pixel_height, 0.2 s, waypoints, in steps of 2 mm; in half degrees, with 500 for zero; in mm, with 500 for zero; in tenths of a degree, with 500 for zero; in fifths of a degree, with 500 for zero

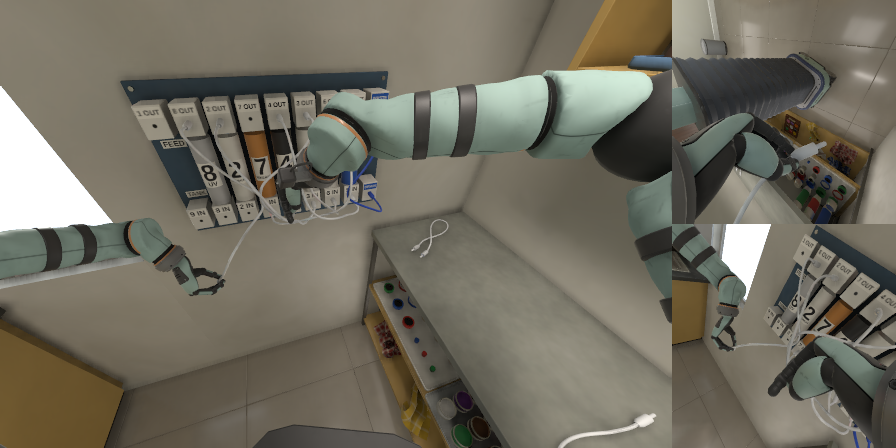R -91 260 331, -19 97 -14, -60 0 80, 0, tips 8 52 93, 20 17 88, 5 39 56. L -312 495 362, 51 67 54, -29 -46 84, 3, tips 13 -30 104, 17 -47 106, 4 -43 105. Base. Head 4 38. Camera 1505, 0 64 77, 100 0 0

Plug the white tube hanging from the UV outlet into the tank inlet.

R287218622t501495503i500518514m500501498 L216278507521508496497t502482493i500512495m500505497 B500500500
